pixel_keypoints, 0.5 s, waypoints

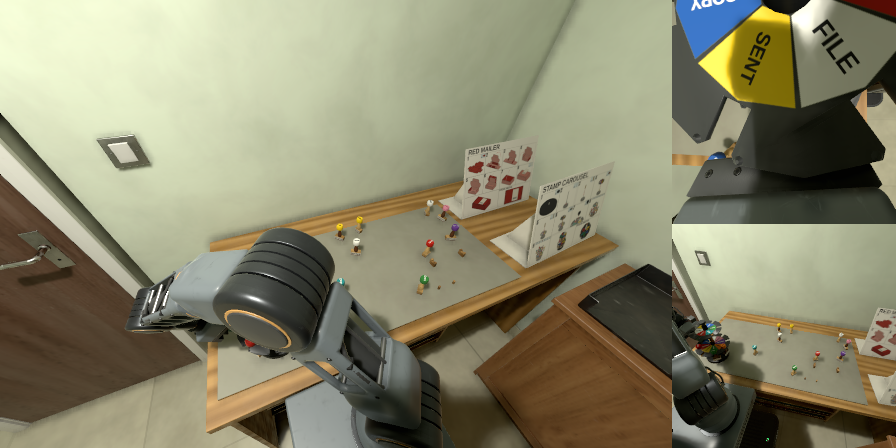R -224 227 562, 56 37 74, 48 59 -65, 24. Base. Camera 674, 0 -75 -66

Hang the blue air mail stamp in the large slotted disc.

R363602567411620514409631540
